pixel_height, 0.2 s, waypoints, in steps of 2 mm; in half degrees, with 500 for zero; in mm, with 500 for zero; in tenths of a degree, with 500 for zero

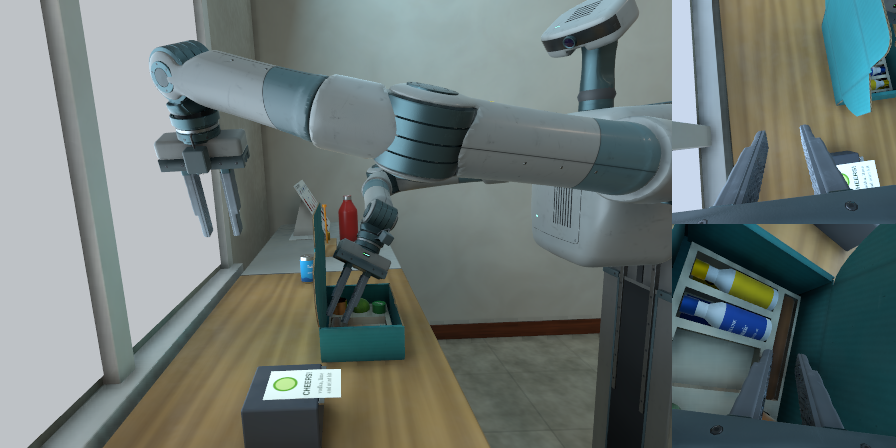R -14 377 878, -45 80 -39, -86 -50 -5, 28. L -203 123 683, 1 93 37, 100 0 -2, 40. Base. Camera 1248, -1 18 98, 100 5 0

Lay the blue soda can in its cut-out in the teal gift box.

R339313436500500500500 L221226563 B500500500
